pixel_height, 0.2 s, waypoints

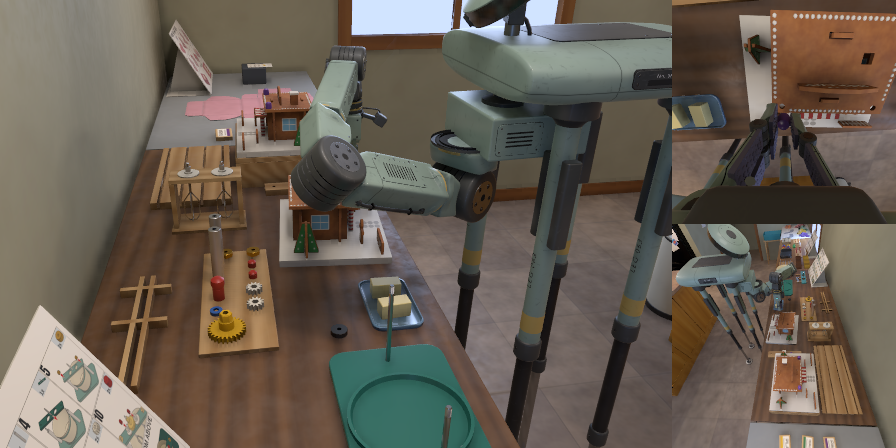R 25 500 1242, 0 100 0, -10 -1 100, 16. Base. Camera 678, 0 45 89, 100 -1 0

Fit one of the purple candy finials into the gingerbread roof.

R345184155500501499484 B500500500
